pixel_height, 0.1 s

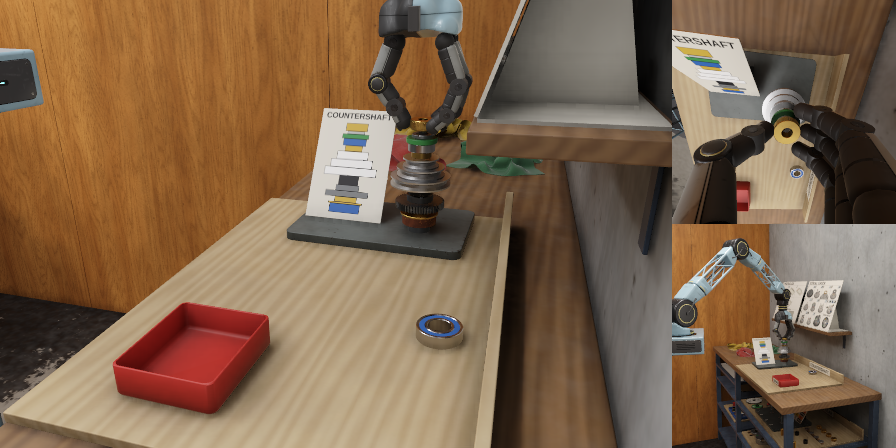R 121 168 854, 4 100 0, 96 -3 -28, 33, tips 0 -25 175, 30 21 177, 0 31 178, -30 23 177. Camera 373, -1 37 93, 100 2 0

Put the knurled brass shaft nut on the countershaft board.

R420113206500500500485t500507497i500499500m500490498r500498499
